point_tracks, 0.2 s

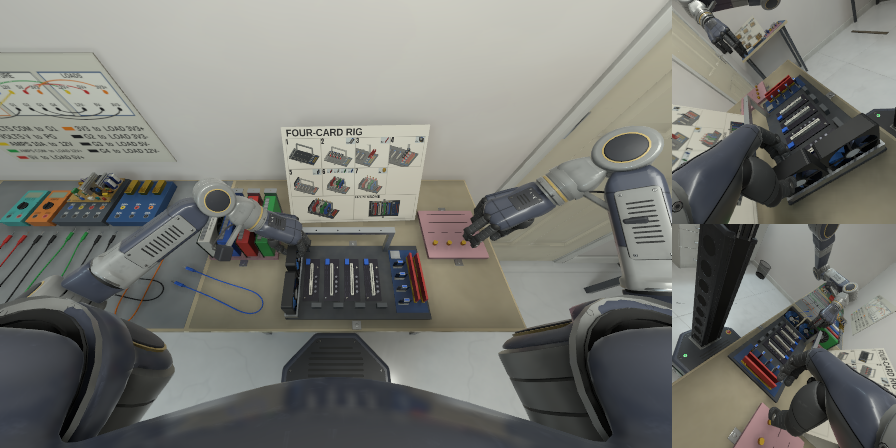R 332 31 501, 0 53 85, -98 15 -10, 38, tips 15 20 124, 24 73 126, 7 73 126, -10 40 66, -21 39 60. L -117 72 592, 1 55 84, -100 1 0, 20, tips 15 -30 124, 24 -65 125, 7 -65 125, -10 -42 56, -22 -41 51. Base. Head 0 57. Camera 646, 0 -54 -84
0: (521.4, 204.8, 0.400)
1: (495.3, 235.1, 0.504)
2: (471.6, 239.1, 0.498)
3: (0.015, 0.020, 0.124)
4: (0.024, 0.073, 0.126)
5: (0.007, 0.073, 0.126)
6: (-0.010, 0.040, 0.066)
7: (-0.021, 0.039, 0.060)
10: (281.4, 226.1, 0.491)
11: (283.3, 250.5, 0.592)
12: (298.4, 250.3, 0.592)
13: (0.015, -0.030, 0.124)
14: (0.024, -0.065, 0.125)
15: (0.007, -0.065, 0.125)
16: (-0.010, -0.042, 0.056)
17: (-0.022, -0.041, 0.051)
base: (0.000, 0.000, 0.000)
head: (-0.001, 0.999)

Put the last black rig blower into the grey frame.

0: (521.4, 204.8, 0.400)
1: (495.4, 235.1, 0.504)
2: (471.5, 239.1, 0.498)
6: (-0.010, 0.040, 0.065)
7: (-0.022, 0.039, 0.059)
10: (282.4, 228.3, 0.499)
11: (287.0, 252.0, 0.600)
12: (296.2, 251.9, 0.600)
13: (0.017, -0.049, 0.118)
14: (0.023, -0.055, 0.122)
15: (0.006, -0.055, 0.121)
16: (-0.011, -0.042, 0.057)
17: (-0.021, -0.041, 0.051)
head: (-0.003, 0.998)
